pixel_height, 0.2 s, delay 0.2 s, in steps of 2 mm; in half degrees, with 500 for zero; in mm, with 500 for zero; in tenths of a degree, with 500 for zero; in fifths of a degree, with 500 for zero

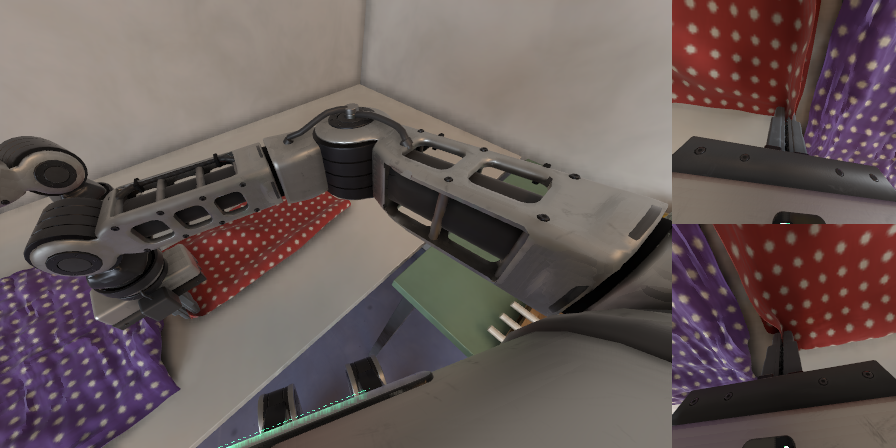R -249 395 131, 0 100 0, 76 0 65, 2. L -362 390 239, 2 100 1, -76 2 -65, 2. Base. Head -17 52. Camera 1215, 0 78 62, 100 0 0

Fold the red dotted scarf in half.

R188308410500500500499 L153251412500500500511 B500500500
